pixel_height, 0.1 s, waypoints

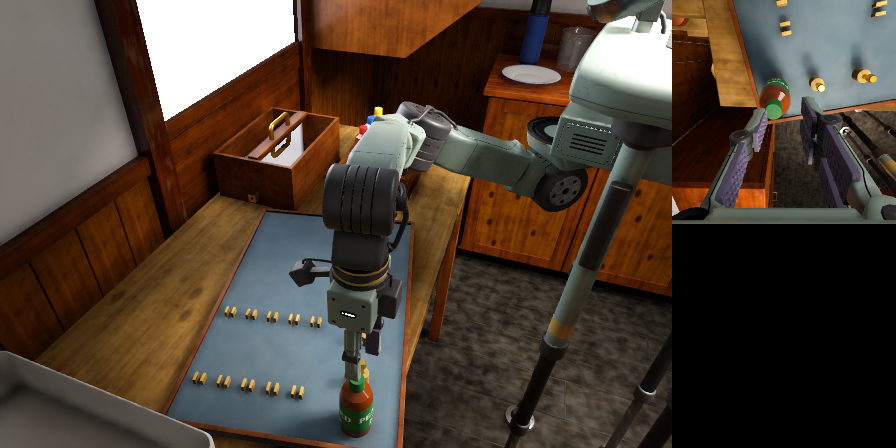R 26 511 403, 1 100 1, 34 -1 94, 36. Base. Camera 665, 0 59 80, 100 1 0

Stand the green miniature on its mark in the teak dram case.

R356361152499501500500 B500500500
